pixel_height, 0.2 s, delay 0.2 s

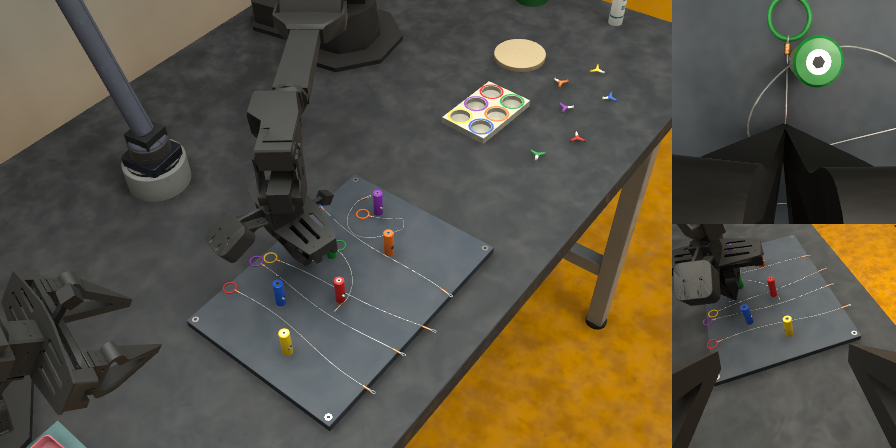R -247 626 465, 65 58 49, 57 6 -82, 66. L -98 807 703, 6 100 4, 58 0 -82, 0. Camera 819, -5 72 69, 100 7 0

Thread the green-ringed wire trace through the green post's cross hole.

R133327193500500500500 L303260012500512498500
